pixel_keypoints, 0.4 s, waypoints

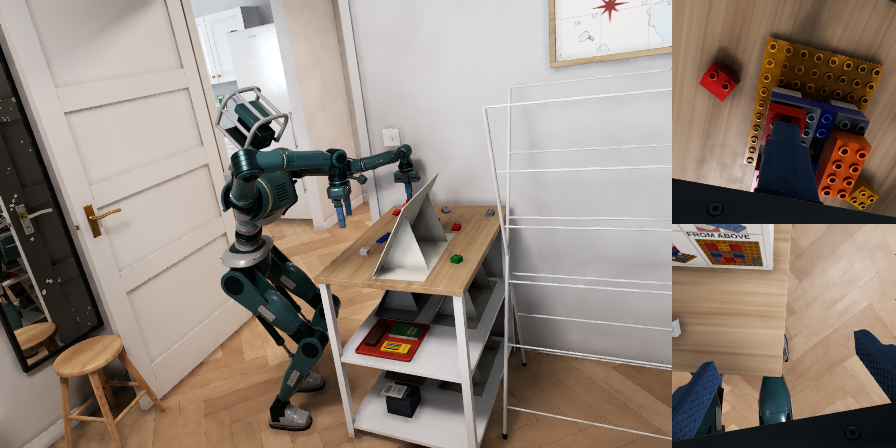R 33 -21 1671, 17 93 33, -20 36 -91, 110. L 339 -128 2271, 17 93 33, 91 -2 -42, 0. Base. Camera 1531, -17 -93 -33

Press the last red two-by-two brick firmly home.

R503439500 L569418499578455495566456503 B500500500
